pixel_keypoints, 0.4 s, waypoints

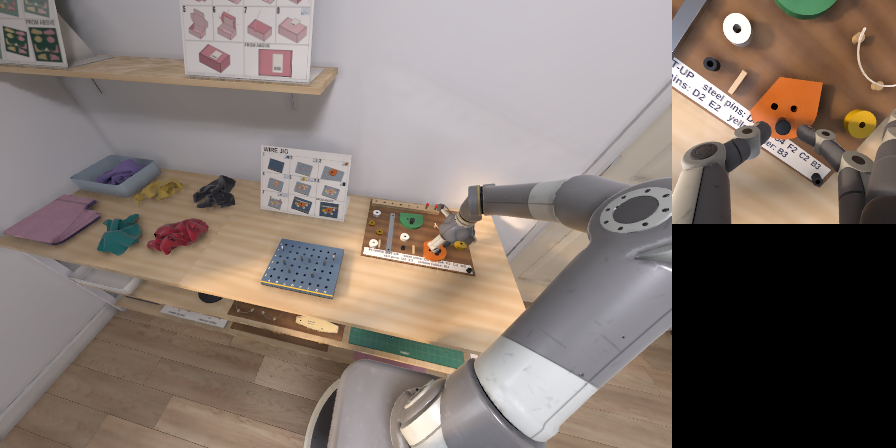R 406 86 865, -3 55 83, 92 -31 23, 30, tips 0 -28 176, 30 122 159, 0 26 178, -30 125 157. Base. Camera 758, 0 -69 -72

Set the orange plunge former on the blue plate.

R617510511598537511607531508t500500500i500504496m500500500r500500500
